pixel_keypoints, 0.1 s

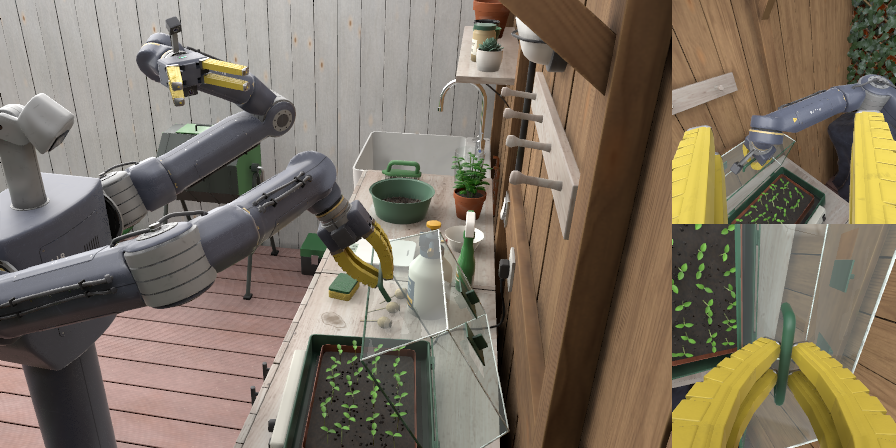R 90 101 1195, 58 76 30, 81 -48 -33, 8. L -229 -258 1181, 61 41 -68, -79 31 -53, 110. Camera 1864, 0 -90 -44

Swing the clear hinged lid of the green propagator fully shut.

R489521511522593510530586512
